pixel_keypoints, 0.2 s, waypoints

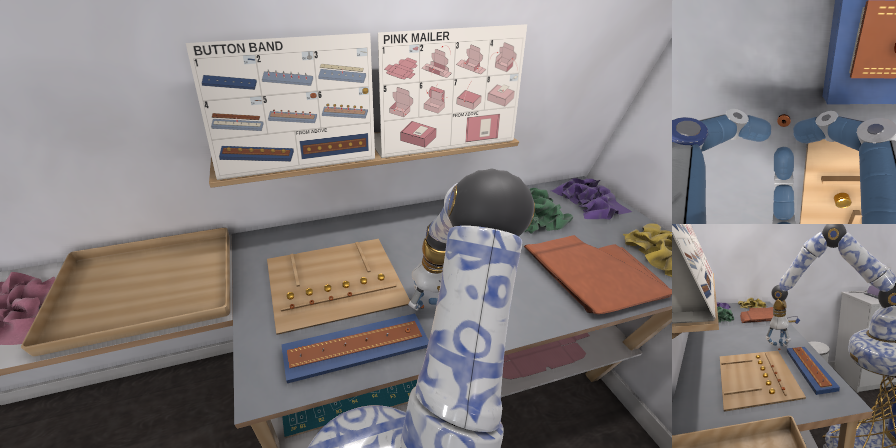R 241 213 883, 0 75 66, -96 -18 21, 22, tips 0 -21 133, 16 9 133, -16 9 133. Base. Head -15 41. Camera 769, 0 -75 -66

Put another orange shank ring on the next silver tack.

R593576508591619508579615506t500502500i498499499m502499499 B500500500
